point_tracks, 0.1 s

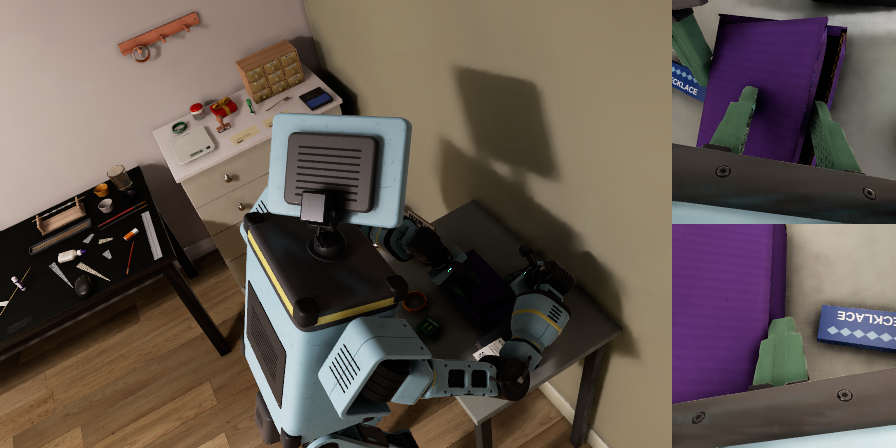R 499 164 1595, -28 12 95, 78 -55 30, 0. L 382 182 1558, 70 62 35, -70 71 12, 46. Base. Camera 1392, -22 -68 -70
0: (532.8, 278.5, 1.480)
1: (504.8, 281.5, 1.592)
2: (509.6, 277.6, 1.598)
10: (443.2, 261.7, 1.516)
11: (461.4, 295.2, 1.562)
12: (478.3, 279.0, 1.554)
base: (0.000, 0.000, 0.000)

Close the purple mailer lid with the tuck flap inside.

0: (532.1, 278.6, 1.481)
1: (503.8, 281.9, 1.592)
2: (508.5, 277.9, 1.598)
10: (444.5, 260.7, 1.518)
11: (460.0, 296.5, 1.564)
12: (480.3, 277.7, 1.556)
